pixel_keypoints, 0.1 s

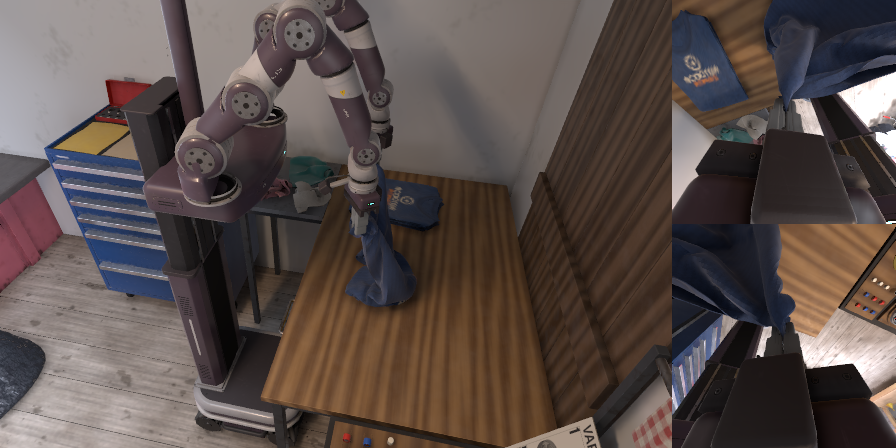R 57 9 1056, -3 77 64, 38 60 -70, 6. L 112 -177 1285, -4 77 63, -70 43 -57, 5. Base. Camera 1865, 3 -77 -64

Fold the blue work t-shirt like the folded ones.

R527443495522500493525507498 L541355499533412497541406501 B500500500
